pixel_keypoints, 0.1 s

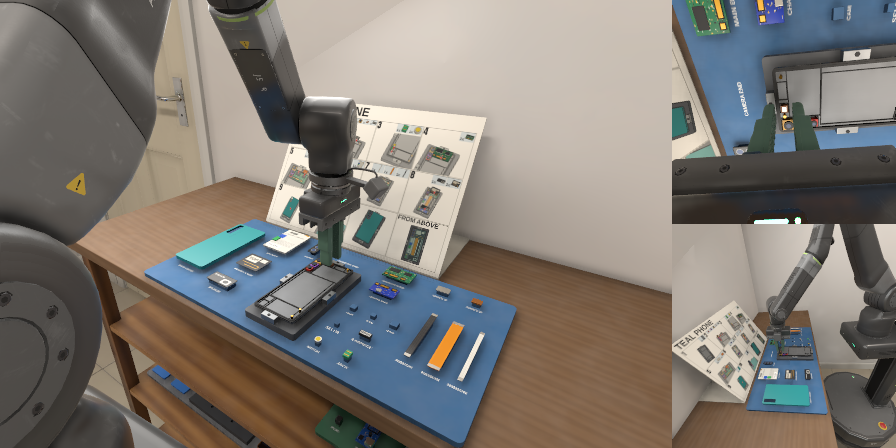R -9 53 663, -1 90 43, -57 35 -74, 17. Camera 384, 1 -90 -43

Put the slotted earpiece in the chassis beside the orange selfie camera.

R498452464
